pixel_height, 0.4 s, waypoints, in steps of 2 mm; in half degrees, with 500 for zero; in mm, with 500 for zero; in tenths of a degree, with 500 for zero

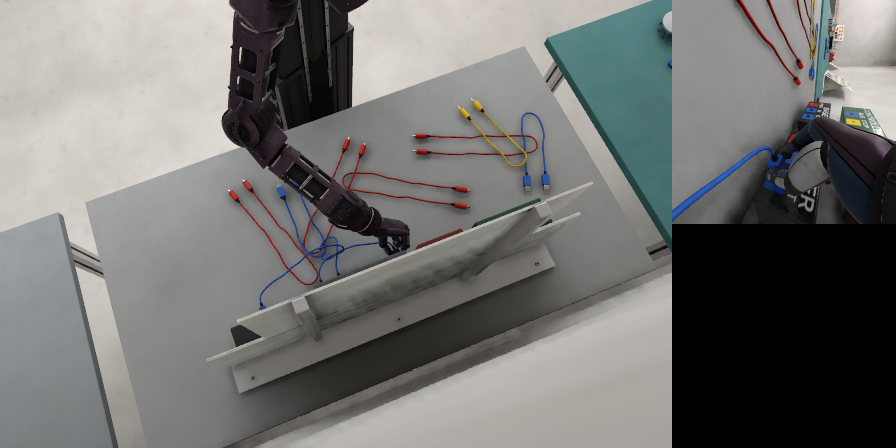R 127 1161 294, 27 70 -66, 90 7 44, 5, tips 15 25 104, 13 48 105, 6 38 52, -9 36 47, -18 35 43. Base. Camera 2058, -2 95 30, 100 2 0

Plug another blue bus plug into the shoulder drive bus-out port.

R397252449499501500495t501529487i505474486r500500500l500500500 B500500500
